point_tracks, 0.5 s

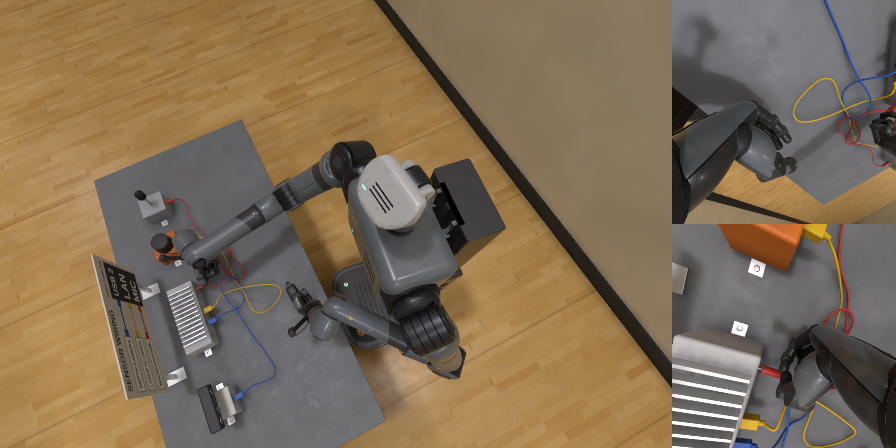R -454 212 1271, 13 94 30, -1 -30 95, 0, tips 17 38 106, 24 50 107, 6 44 72, -13 40 65. L -151 213 1195, -58 -70 41, -5 -47 -88, 22, tips 17 -28 123, 25 -66 125, 6 -66 125, -13 -41 66. Base. Camera 1287, -4 -36 -93
0: (198.5, 251.7, 1.235)
1: (205.9, 284.2, 1.261)
2: (207.8, 281.6, 1.280)
3: (0.017, 0.038, 0.106)
4: (0.024, 0.050, 0.107)
5: (0.006, 0.044, 0.072)
6: (-0.013, 0.040, 0.065)
10: (309.3, 316.2, 1.145)
11: (288.4, 285.0, 1.176)
12: (290.5, 289.0, 1.213)
13: (0.017, -0.028, 0.123)
14: (0.025, -0.066, 0.125)
15: (0.006, -0.066, 0.125)
16: (-0.013, -0.041, 0.066)
base: (0.000, 0.000, 0.000)

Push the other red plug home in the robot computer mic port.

0: (194.8, 253.0, 1.228)
1: (202.2, 285.7, 1.255)
2: (204.2, 283.0, 1.274)
3: (0.018, 0.043, 0.105)
4: (0.024, 0.046, 0.106)
5: (0.006, 0.044, 0.070)
6: (-0.013, 0.041, 0.062)
10: (309.3, 316.4, 1.145)
11: (288.4, 285.1, 1.176)
12: (290.5, 289.1, 1.213)
13: (0.017, -0.027, 0.123)
base: (0.000, 0.000, -0.001)
